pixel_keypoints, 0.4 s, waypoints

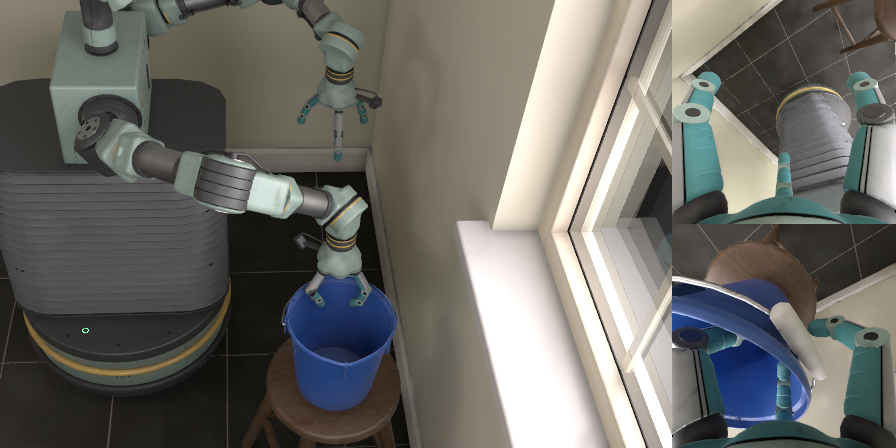R 1 151 1873, -5 76 65, 83 -33 46, 60, tips 0 -39 140, 33 19 140, -33 19 140. L -3 -210 2013, -7 69 72, 9 72 -68, 142, tips 0 82 147, 71 -41 147, -71 -41 147. Camera 2074, 7 -69 -72

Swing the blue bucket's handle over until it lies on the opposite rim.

R502549504486620506512603503t500505495i494497492m506497492 L501296500
